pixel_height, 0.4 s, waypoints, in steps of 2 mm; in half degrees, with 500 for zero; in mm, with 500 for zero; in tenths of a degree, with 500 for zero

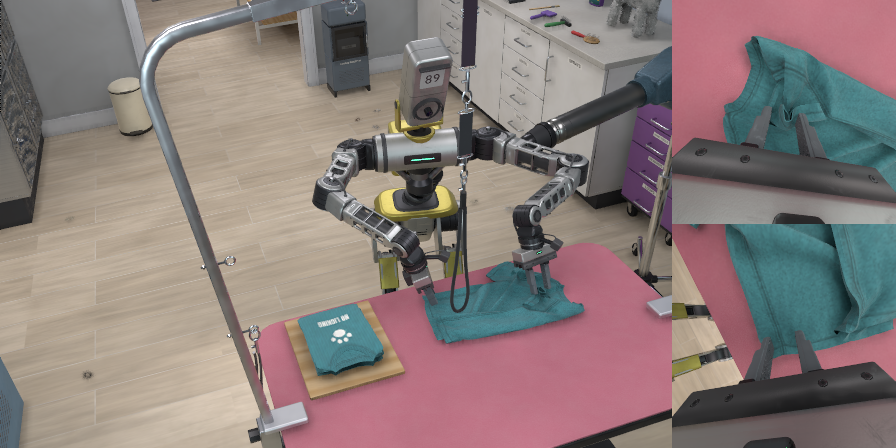R 172 1261 1430, 34 94 3, 8 0 -100, 31. L 474 1247 1426, 17 91 -37, -91 0 -42, 35. Base. Camera 2189, -4 57 82, 100 8 0

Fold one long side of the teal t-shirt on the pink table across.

R431298459500490500500 L540289467500500500500 B500500500
